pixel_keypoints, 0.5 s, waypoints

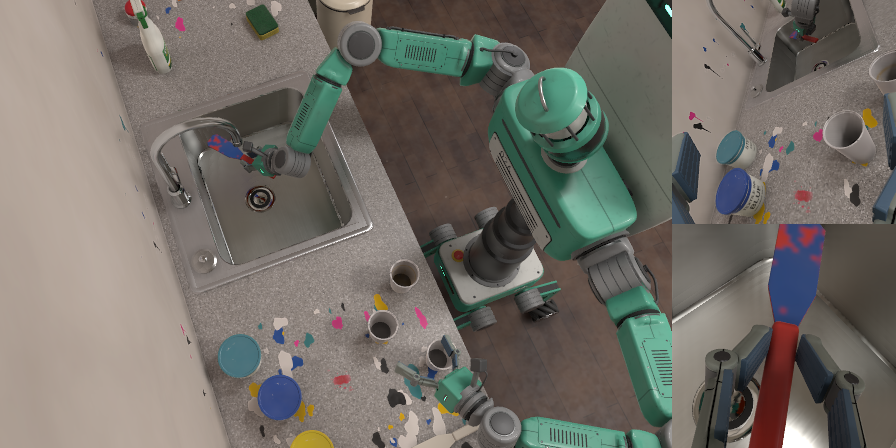R -247 -183 1789, -62 -12 77, 51 -81 29, 21. L 174 262 1306, -61 -60 52, 77 -30 56, 116. Base. Camera 2503, 0 -35 -94

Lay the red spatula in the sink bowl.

R431432555407432554411424551 L624751500605667500559707500 B500499500
